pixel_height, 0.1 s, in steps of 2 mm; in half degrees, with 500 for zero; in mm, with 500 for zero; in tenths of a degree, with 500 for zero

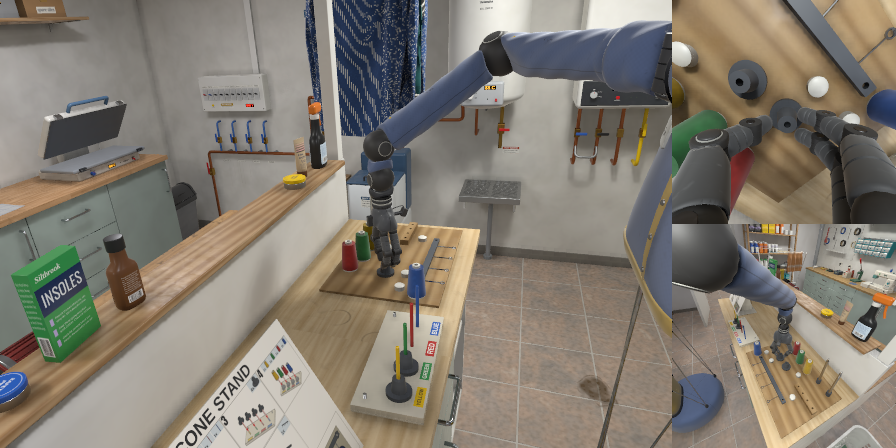R 102 681 1293, 1 100 0, 33 0 -94, 31, tips 0 -27 177, 15 27 178, -15 26 178. Base. Camera 1600, -3 39 92, 100 7 0

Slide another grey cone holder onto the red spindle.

R384261453500500500492t500505500i500496500m500495500
